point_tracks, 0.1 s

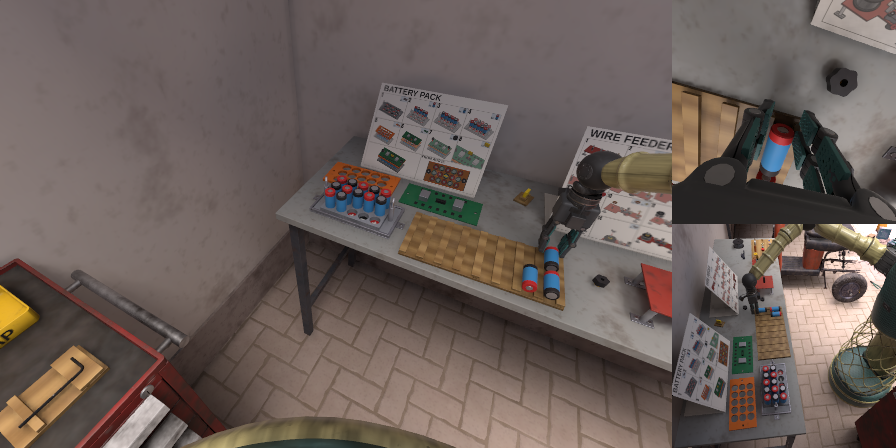R 591 56 858, -2 76 65, 90 29 -32, 36. Base. Camera 668, 0 -73 -69
0: (574.7, 208.7, 0.781)
1: (540.8, 240.4, 0.867)
2: (563.9, 246.9, 0.849)
base: (0.000, 0.000, 0.000)

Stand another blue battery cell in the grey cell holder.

0: (573.9, 210.1, 0.783)
1: (540.2, 241.6, 0.869)
2: (563.2, 248.1, 0.851)
